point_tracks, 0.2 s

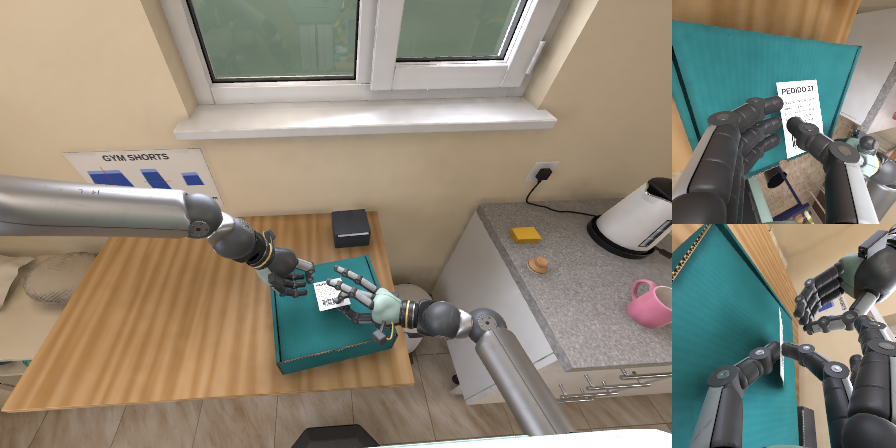R 9 189 666, -93 -6 36, -11 -89 -45, 0, tips 0 -10 143, 23 78 145, 0 3 143, -23 81 144. L -78 142 681, 48 49 72, 85 -47 -24, 4, tips 0 12 145, 23 -10 147, 0 -10 147, -23 -10 146. Base. Camera 770, 0 -66 -75
0: (388.6, 310.0, 0.623)
1: (339.3, 304.4, 0.671)
2: (338.4, 298.1, 0.662)
3: (0.000, -0.010, 0.143)
4: (0.023, 0.078, 0.145)
5: (0.000, 0.003, 0.143)
6: (-0.023, 0.081, 0.144)
10: (271.8, 261.2, 0.594)
11: (307.4, 278.3, 0.678)
12: (299.3, 282.5, 0.684)
13: (0.000, 0.012, 0.145)
14: (0.023, -0.010, 0.147)
15: (0.000, -0.010, 0.147)
16: (-0.023, -0.010, 0.146)
base: (0.000, 0.000, 0.000)

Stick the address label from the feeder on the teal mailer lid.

0: (388.6, 311.4, 0.624)
1: (339.6, 306.8, 0.673)
2: (338.6, 300.2, 0.665)
3: (0.000, -0.002, 0.140)
5: (0.000, -0.008, 0.137)
10: (276.7, 262.4, 0.602)
11: (311.2, 279.2, 0.686)
12: (303.1, 283.4, 0.692)
13: (0.000, 0.012, 0.146)
16: (-0.023, -0.010, 0.147)
